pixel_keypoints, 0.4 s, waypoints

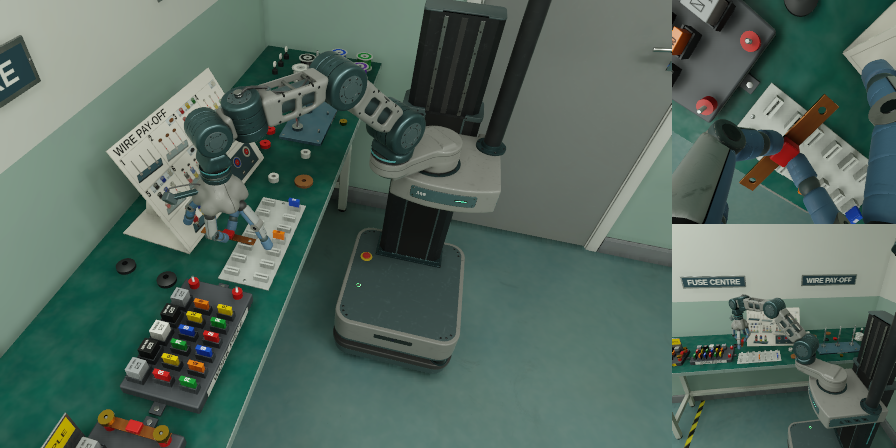R -239 17 1029, -4 70 72, 34 -67 66, 11, tips 0 -14 156, 98 0 155, 0 16 156, -97 0 156. Base. Camera 869, 5 -71 -70

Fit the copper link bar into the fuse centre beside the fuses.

R383452499389517503393508496t500523485i500500500m500461469r500500500 B577500500
